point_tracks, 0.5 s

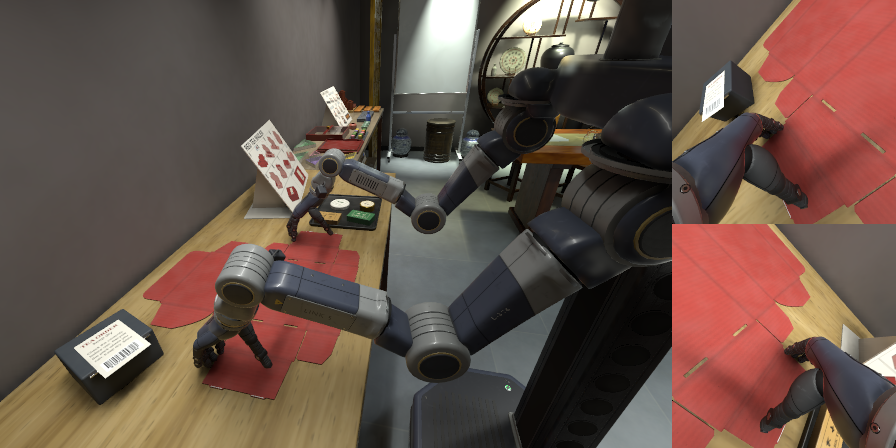R -75 33 943, 22 85 47, -97 15 19, 96, tips 15 -12 123, 21 106 124, 4 109 125, -13 107 122, -28 104 102. L -178 249 572, 21 88 42, 91 -2 -42, 96, tips 15 12 123, 21 -106 124, 5 -110 125, -13 -107 122, -28 -104 102. Base. Camera 1317, -4 -87 -49
0: (299.9, 199.1, 0.887)
1: (328.8, 231.0, 0.932)
2: (293.0, 236.3, 0.954)
3: (0.015, -0.012, 0.123)
4: (0.021, 0.106, 0.124)
5: (0.004, 0.109, 0.125)
6: (-0.013, 0.107, 0.122)
7: (-0.028, 0.104, 0.102)
10: (215.8, 306.6, 0.522)
11: (264.9, 361.0, 0.548)
12: (216.9, 350.7, 0.597)
13: (0.015, 0.012, 0.123)
14: (0.021, -0.106, 0.124)
15: (0.005, -0.110, 0.125)
16: (-0.013, -0.107, 0.122)
17: (-0.028, -0.104, 0.102)
base: (0.000, 0.000, 0.000)

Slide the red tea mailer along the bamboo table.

0: (319.2, 201.8, 0.873)
1: (348.3, 233.7, 0.917)
2: (311.6, 239.6, 0.940)
5: (0.004, 0.102, 0.126)
10: (246.7, 313.9, 0.509)
11: (296.5, 368.9, 0.534)
12: (245.1, 358.4, 0.584)
15: (0.005, -0.103, 0.126)
